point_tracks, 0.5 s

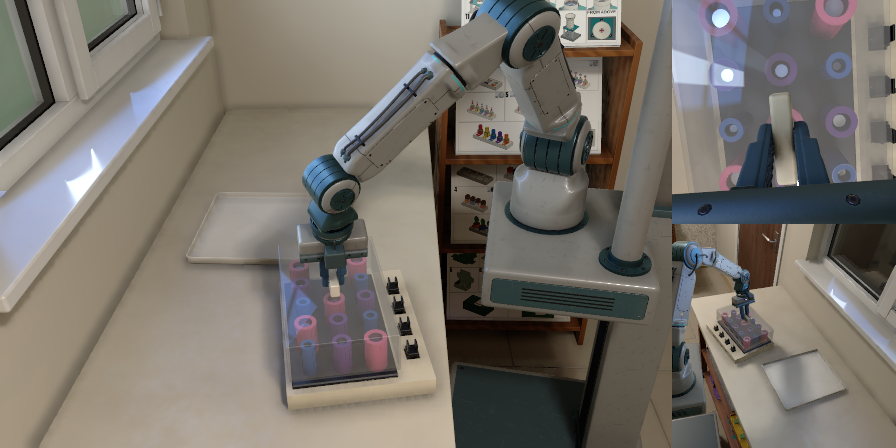R -5 93 1157, 1 68 73, 99 -9 8, 16. Base. Camera 841, -5 -85 -53
0: (331.1, 229.9, 1.069)
1: (321.6, 277.6, 1.156)
2: (342.1, 275.5, 1.158)
base: (0.000, 0.000, 0.000)

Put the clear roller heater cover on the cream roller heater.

0: (331.6, 240.2, 1.080)
1: (324.1, 286.5, 1.167)
2: (340.6, 284.8, 1.169)
